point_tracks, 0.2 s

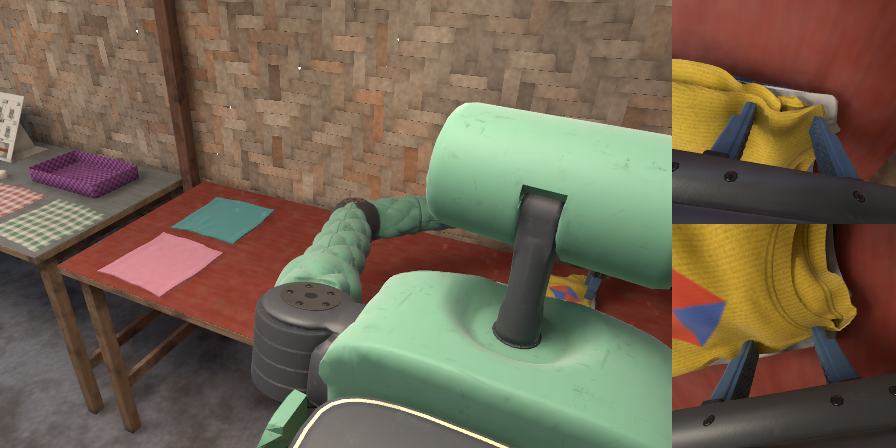R 675 170 1329, -9 85 52, 42 -44 79, 56. L 539 139 1386, 8 89 46, 43 -44 79, 56. Base. Camera 1644, 0 -87 -49
0: (605.3, 249.9, 1.267)
1: (588.4, 295.0, 1.299)
2: (589.1, 279.6, 1.359)
10: (533.8, 235.1, 1.331)
11: (531.1, 266.0, 1.416)
12: (527.8, 280.4, 1.356)
base: (0.000, 0.000, 0.000)

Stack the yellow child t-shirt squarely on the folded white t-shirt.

0: (605.3, 250.0, 1.268)
1: (588.5, 295.0, 1.301)
2: (589.2, 279.5, 1.361)
10: (533.6, 235.0, 1.332)
11: (530.9, 265.8, 1.417)
12: (527.6, 280.2, 1.357)
